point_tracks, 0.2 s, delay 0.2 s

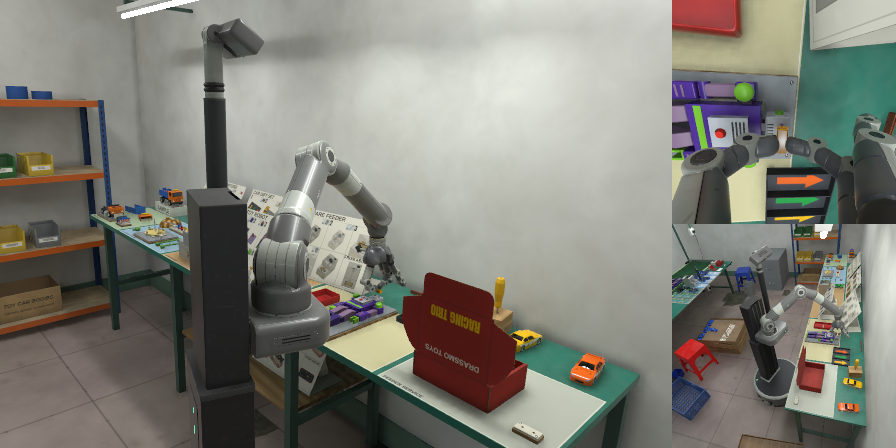R 154 239 1863, 3 96 29, 74 -21 64, 6, tips 0 -18 158, 30 102 174, 0 12 160, -30 107 171. Base. Camera 1558, 3 -97 -24
0: (376.6, 257.4, 1.829)
1: (374.2, 289.0, 1.855)
2: (379.1, 286.8, 1.872)
3: (0.000, -0.018, 0.158)
4: (0.030, 0.102, 0.174)
5: (0.000, 0.012, 0.160)
6: (-0.030, 0.107, 0.171)
base: (0.000, 0.000, 0.000)

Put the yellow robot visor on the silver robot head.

0: (377.4, 260.0, 1.834)
1: (374.7, 291.4, 1.860)
2: (378.3, 290.0, 1.873)
3: (0.000, -0.013, 0.155)
4: (0.030, 0.109, 0.169)
5: (0.000, 0.004, 0.156)
6: (-0.030, 0.108, 0.170)
